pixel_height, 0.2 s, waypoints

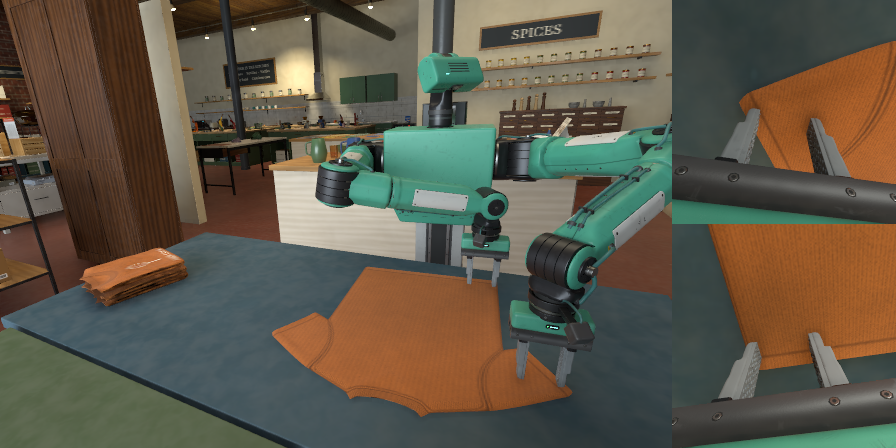R 360 443 845, 0 100 1, -94 0 35, 49. L 323 440 495, -1 100 1, -93 -1 36, 48. Base. Camera 459, -2 30 95, 100 5 0

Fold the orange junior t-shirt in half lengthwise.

R481280013500500500500 L539374016 B500500500
